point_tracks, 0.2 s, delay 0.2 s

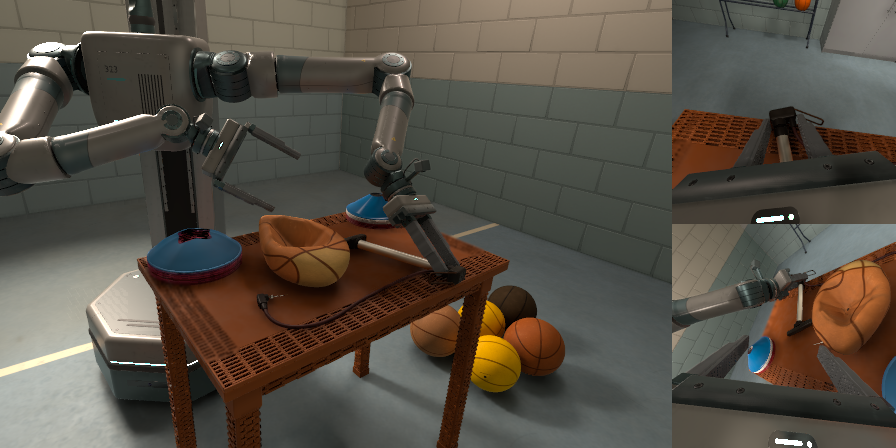R -124 -100 924, 87 44 22, -40 89 -21, 128. L 226 86 825, 47 83 -31, -63 6 -77, 50. Camera 1021, 4 -93 -36
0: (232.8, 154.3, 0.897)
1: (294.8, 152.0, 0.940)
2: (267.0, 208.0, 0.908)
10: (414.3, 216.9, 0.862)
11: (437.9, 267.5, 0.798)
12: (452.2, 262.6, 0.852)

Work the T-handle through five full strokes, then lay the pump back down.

0: (233.0, 154.2, 0.898)
1: (294.9, 151.9, 0.940)
2: (267.1, 207.9, 0.909)
10: (417.8, 222.0, 0.855)
11: (444.1, 274.9, 0.809)
12: (457.1, 265.3, 0.853)
